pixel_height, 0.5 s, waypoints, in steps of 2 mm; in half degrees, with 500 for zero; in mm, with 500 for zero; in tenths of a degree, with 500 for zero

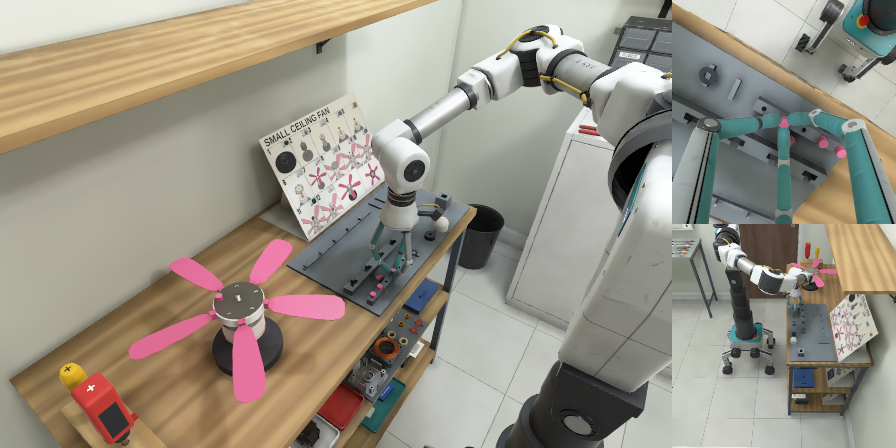R 136 702 725, 0 100 0, -59 0 -81, 8, tips 0 -10 198, 10 5 199, -8 5 199. Base. Camera 1544, 0 61 79, 100 0 0

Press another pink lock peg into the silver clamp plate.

R380254453500506500492t500509497i487493495m513493494
